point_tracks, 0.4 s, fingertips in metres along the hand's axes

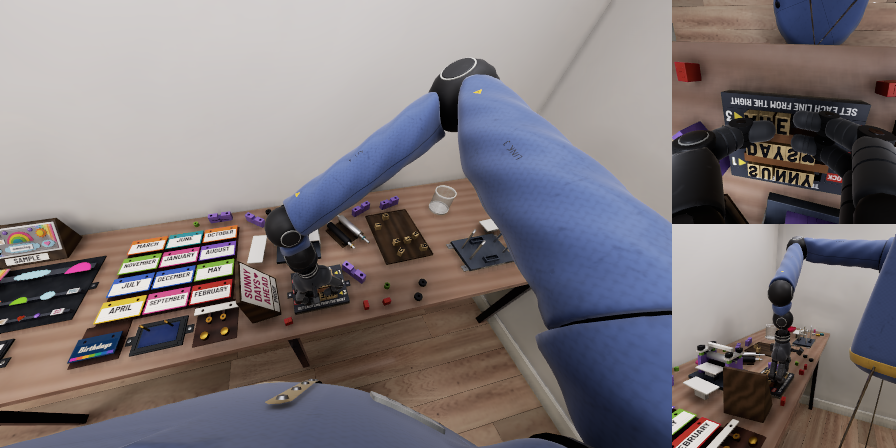R -48 238 750, 15 63 76, -97 26 -2, 18, tips 0 -21 158, 15 19 160, -15 19 160. Base. Camera 754, 0 -67 -74
0: (312.2, 278.3, 0.659)
1: (326.1, 292.7, 0.750)
2: (315.1, 295.7, 0.749)
3 thumb: (0.000, -0.021, 0.158)
4 index: (0.015, 0.019, 0.160)
5 middle: (-0.015, 0.019, 0.160)
base: (0.000, 0.000, 0.000)

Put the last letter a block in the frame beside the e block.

0: (320.5, 267.4, 0.648)
1: (333.1, 282.9, 0.741)
2: (322.2, 287.3, 0.737)
3 thumb: (0.000, -0.022, 0.158)
5 middle: (-0.015, 0.020, 0.160)
